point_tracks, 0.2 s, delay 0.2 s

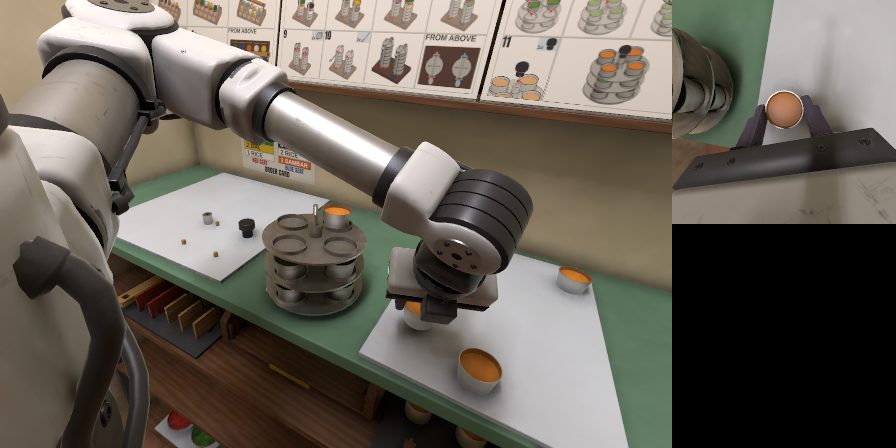R 120 111 445, 4 50 86, 99 12 -12, 49. Camera 364, 5 -88 -48
0: (442.4, 270.5, 0.341)
1: (396.2, 299.2, 0.449)
2: (446.6, 306.4, 0.441)

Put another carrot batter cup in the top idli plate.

0: (415.1, 199.0, 0.328)
1: (372.4, 247.4, 0.432)
2: (417.1, 250.5, 0.431)
